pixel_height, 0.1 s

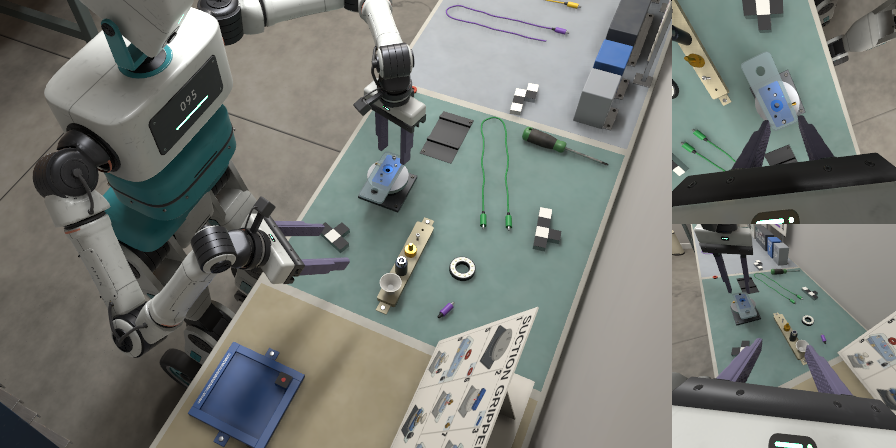R -82 1066 698, 66 63 40, 52 0 -85, 80. L 55 1148 998, 0 100 0, -73 0 68, 52. Base. Camera 1243, -5 82 57, 100 6 0

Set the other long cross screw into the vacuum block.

R328246177 L394146110500498500500 B500500500
